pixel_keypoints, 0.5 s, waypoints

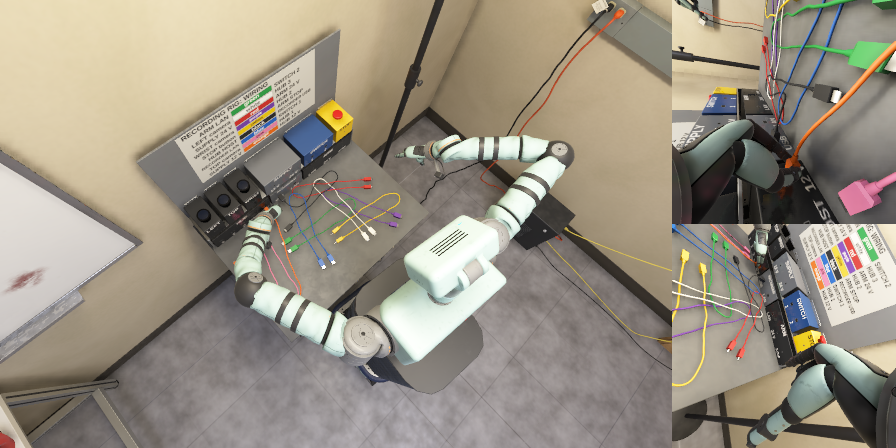R 269 -235 1281, 2 10 99, -95 -30 5, 61, tips 13 -11 103, 13 89 104, 5 37 63. L -256 -48 1349, -44 -12 89, -73 63 -28, 3, tips 15 -28 104, 13 -48 105, 6 -38 53. Base. Camera 1304, 6 -34 -94

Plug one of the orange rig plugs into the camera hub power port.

R579387501580407501562398500t500500500i500500500m500500500 L440483501431481502432478500t503467482i507532480m500500500 B500500500
